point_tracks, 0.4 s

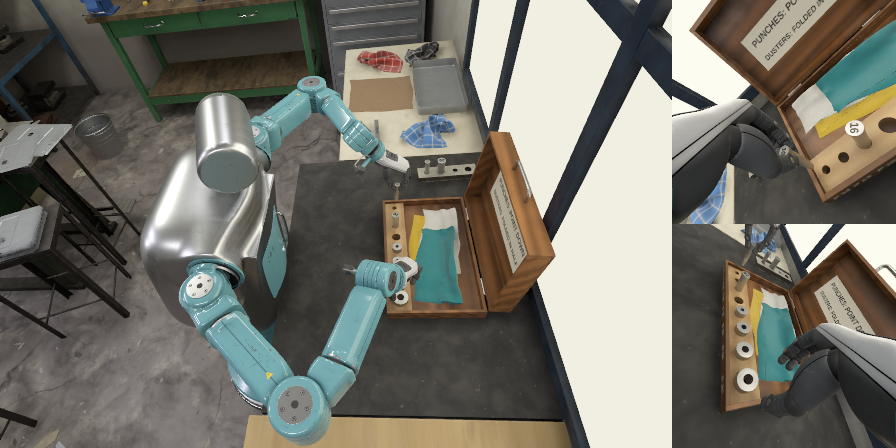R 164 159 979, 12 63 77, 68 -62 40, 51, tips 15 14 125, 21 79 126, 4 80 126. L 191 -119 1225, 13 63 77, -99 6 12, 4, tips 15 -37 124, 21 -58 126, 4 -54 125. Base. Camera 1005, -12 -63 -77
0: (401.0, 259.8, 0.887)
1: (391.6, 296.1, 0.965)
2: (408.8, 277.0, 0.993)
3: (0.015, 0.014, 0.125)
4: (0.021, 0.079, 0.126)
5: (0.004, 0.080, 0.126)
10: (395.3, 156.1, 1.133)
11: (392.0, 185.4, 1.226)
12: (399.5, 184.8, 1.224)
13: (0.015, -0.037, 0.124)
14: (0.021, -0.058, 0.126)
15: (0.004, -0.054, 0.125)
base: (0.000, 0.000, 0.000)

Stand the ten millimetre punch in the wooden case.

0: (401.1, 259.9, 0.887)
1: (391.6, 296.3, 0.965)
2: (408.9, 277.0, 0.993)
10: (391.5, 162.7, 1.142)
11: (388.7, 191.2, 1.235)
12: (395.1, 190.9, 1.232)
13: (0.016, -0.051, 0.119)
14: (0.020, -0.047, 0.121)
15: (0.005, -0.050, 0.124)
